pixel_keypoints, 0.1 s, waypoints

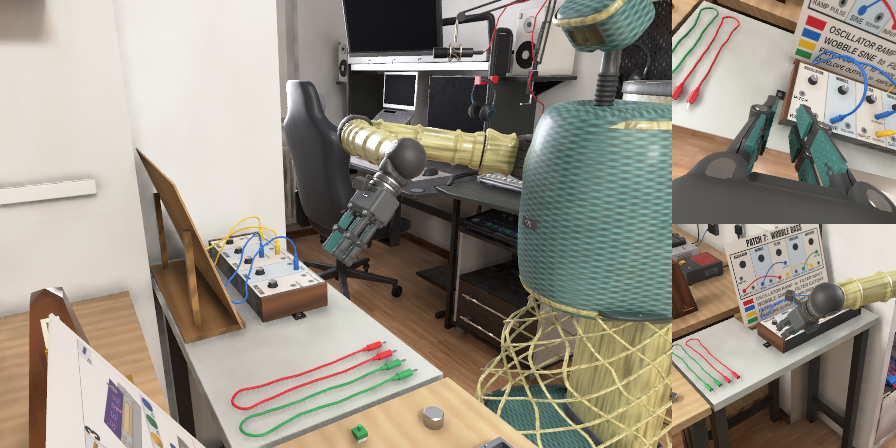R 9 52 963, -58 81 -8, -50 -27 82, 26. Base. Camera 471, -1 -95 -31

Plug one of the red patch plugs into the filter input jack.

R543469444520557452507545454 B500500500
